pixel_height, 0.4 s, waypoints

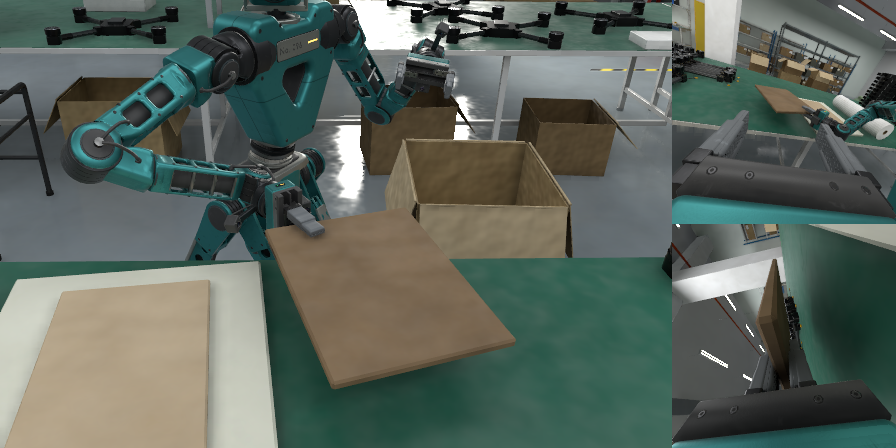R -30 529 872, 58 4 -82, -1 100 4, 18. L 191 391 1268, -18 7 -98, -98 -13 17, 94. Camera 635, 1 50 87, 100 -1 0

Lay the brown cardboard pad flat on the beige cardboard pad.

R226249113503500501492 L423085244
